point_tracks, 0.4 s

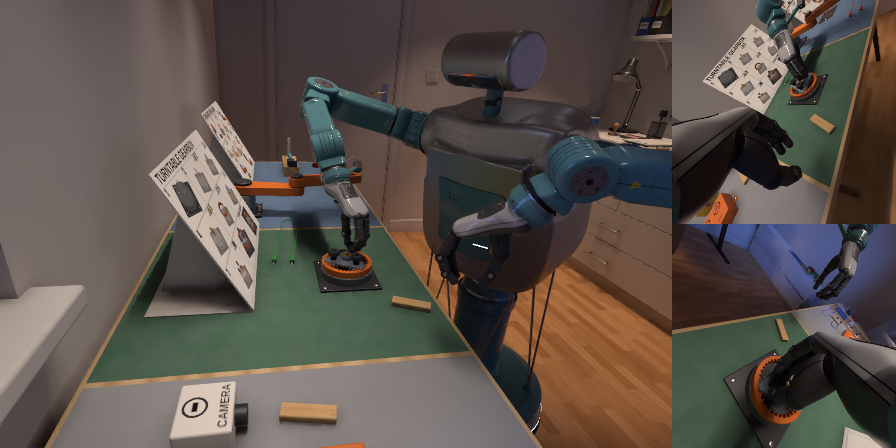R 35 43 871, -5 92 39, 48 36 -80, 16, tips 15 31 124, 24 62 125, 6 61 125. L 212 85 620, -4 92 38, 91 20 -38, 29, tips 15 -25 124, 24 -69 125, 6 -68 125. Base. Camera 440, 5 -92 -38
0: (354.4, 191.2, 0.825)
1: (346.5, 239.2, 0.886)
2: (354.9, 245.7, 0.857)
3: (0.015, 0.031, 0.124)
4: (0.024, 0.062, 0.125)
5: (0.006, 0.061, 0.125)
10: (482.3, 205.4, 0.574)
11: (484.3, 280.2, 0.611)
12: (452.6, 272.6, 0.629)
13: (0.015, -0.025, 0.124)
14: (0.024, -0.069, 0.125)
15: (0.006, -0.068, 0.125)
base: (0.000, 0.000, 0.000)

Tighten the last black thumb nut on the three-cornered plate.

0: (354.2, 190.8, 0.825)
1: (350.4, 239.9, 0.881)
2: (351.2, 244.1, 0.861)
3: (0.017, 0.043, 0.121)
4: (0.023, 0.058, 0.124)
5: (0.006, 0.056, 0.122)
10: (482.3, 205.4, 0.574)
11: (484.3, 280.3, 0.611)
12: (452.6, 272.7, 0.629)
14: (0.024, -0.068, 0.125)
